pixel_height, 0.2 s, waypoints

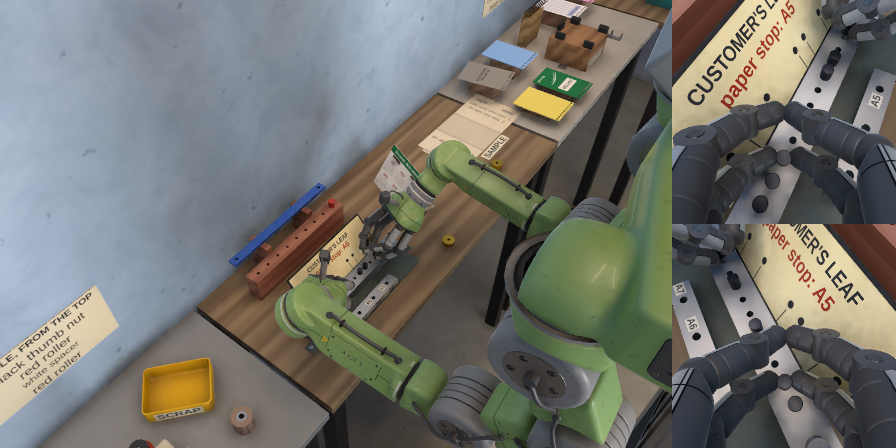R 28 1013 845, -64 71 -30, -42 0 91, 0, tips 18 -5 146, 18 8 146, -18 12 148, -18 -12 147. L -55 1013 743, 16 71 69, 97 0 -23, 0, tips 18 6 146, 18 -7 146, -18 -12 147, -18 12 147. Base. Camera 1078, -4 74 67, 100 5 0

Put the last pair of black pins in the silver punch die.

R371249061500500500506t500491500i500506500m500502499r500498499 L332288061500500500505t500507500i500494500m500498499r500502499 B500500500
